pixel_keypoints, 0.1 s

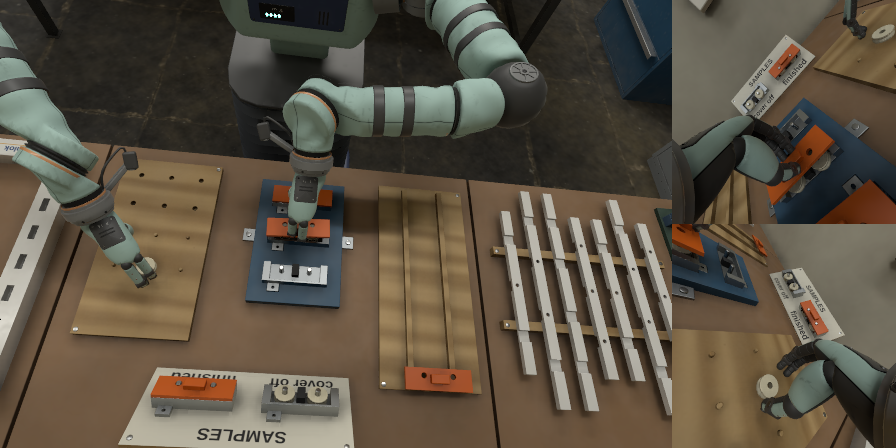R -319 62 643, -10 43 90, 52 79 -32, 41, tips 12 13 105, 20 67 106, 5 66 106. L -64 1 679, -11 42 90, 3 -90 43, 9, tips 13 -28 104, 20 -50 104, 5 -49 105. Camera 677, 11 -43 -90

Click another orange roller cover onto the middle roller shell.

R277509500299531502314580499t500500500i500500500m500500500 L465449499464492496462508502t501488496i499505498m500506497
